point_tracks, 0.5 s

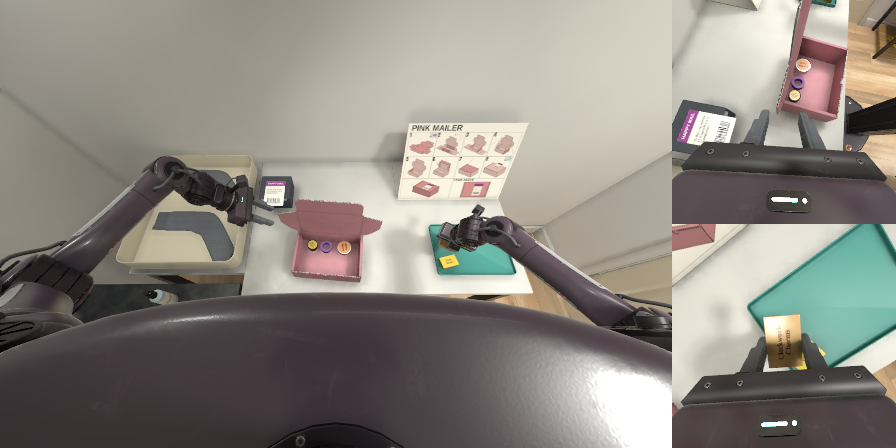R 394 56 839, 16 17 97, 87 44 -22, 47. L -207 -27 746, 64 29 71, 12 88 -46, 42. Base. Head 0 63. Camera 855, 0 -45 -89
0: (459.7, 234.9, 0.722)
1: (438.6, 234.7, 0.846)
2: (457.3, 243.3, 0.831)
10: (231.8, 200.7, 0.661)
11: (268.1, 223.1, 0.732)
12: (268.4, 205.9, 0.761)
base: (0.000, 0.000, 0.000)
head: (-0.001, 1.099)

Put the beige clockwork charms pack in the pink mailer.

0: (416.3, 245.7, 0.683)
1: (400.2, 243.8, 0.806)
2: (417.1, 249.3, 0.797)
10: (231.7, 200.6, 0.661)
11: (268.1, 223.1, 0.732)
12: (268.3, 205.9, 0.761)
head: (0.001, 1.098)
